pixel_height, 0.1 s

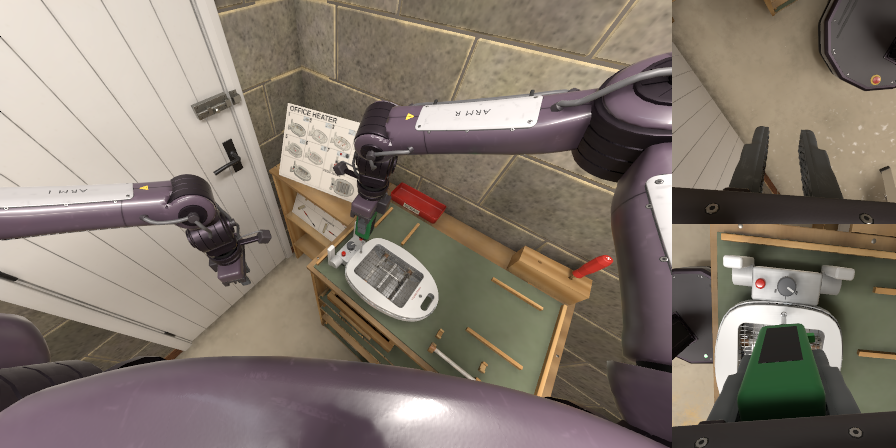R 81 504 369, 1 100 0, 51 0 86, 42. L -239 579 251, 0 100 0, 26 0 -96, 24. Base. Head 5 54. Camera 740, 0 81 59, 100 0 0

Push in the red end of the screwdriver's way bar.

R365223229500500501489 L244274161 B500500500
